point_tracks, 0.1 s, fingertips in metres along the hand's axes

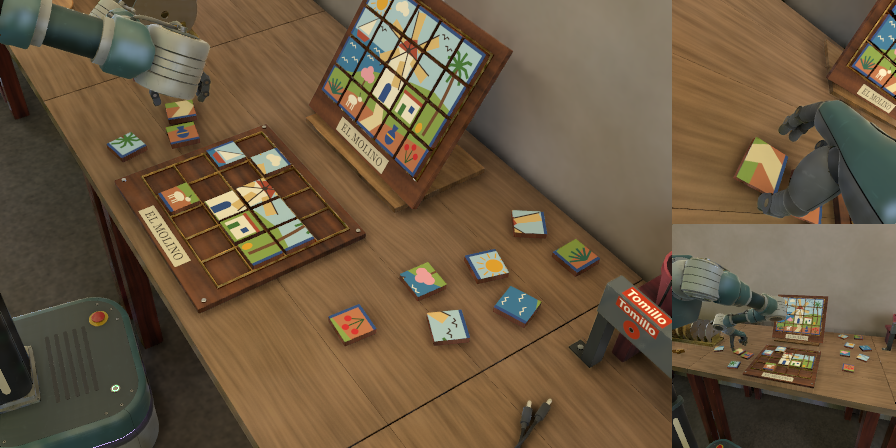R -320 -260 1640, -1 70 71, 96 -18 19, 72, tips 15 3 125, 24 90 126, 6 90 126, -10 40 66, -22 39 59. Base. Camera 1848, 1 -71 -71
0: (169.6, 44.5, 1.554)
1: (155.0, 98.8, 1.631)
2: (200.1, 92.0, 1.648)
3 thumb: (0.015, 0.003, 0.125)
4 index: (0.024, 0.090, 0.126)
5 middle: (0.006, 0.090, 0.126)
6 ring: (-0.010, 0.040, 0.066)
7 little: (-0.022, 0.039, 0.059)
base: (0.000, 0.000, 0.000)

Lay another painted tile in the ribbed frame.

0: (169.2, 45.2, 1.556)
1: (154.4, 99.3, 1.632)
2: (199.6, 92.5, 1.650)
3 thumb: (0.015, 0.004, 0.125)
5 middle: (0.006, 0.091, 0.126)
7 little: (-0.021, 0.039, 0.059)
